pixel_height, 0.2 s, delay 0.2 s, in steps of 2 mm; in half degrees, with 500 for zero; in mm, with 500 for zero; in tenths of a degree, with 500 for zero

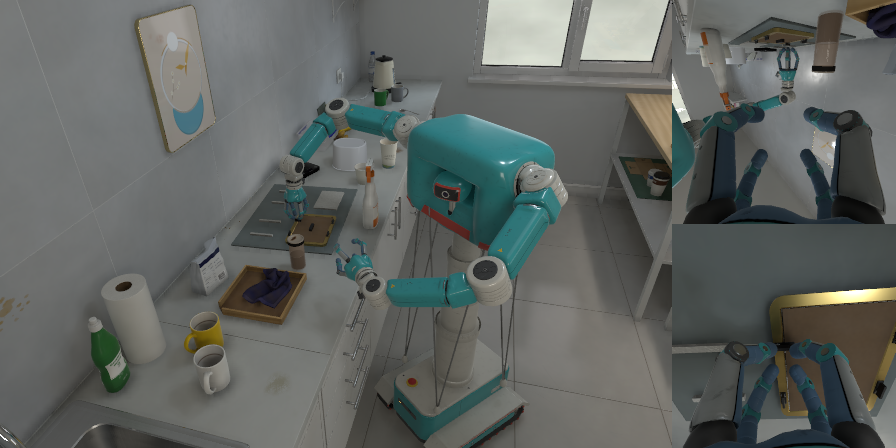R -199 952 1616, 0 100 0, 49 0 -87, 24, tips 0 -19 122, 18 0 122, 0 18 122, -17 0 122. L -9 837 1191, -37 0 93, -66 71 -26, 60, tips 0 37 123, 37 0 123, 0 -37 123, -37 0 123. Base. Camera 1852, -3 53 85, 100 5 0

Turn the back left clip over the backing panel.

R293219451499573500507t500497501i505500501m500504501r495500501 L346251507500500500501t500500500i500500500m500500500r500500500 B500500500
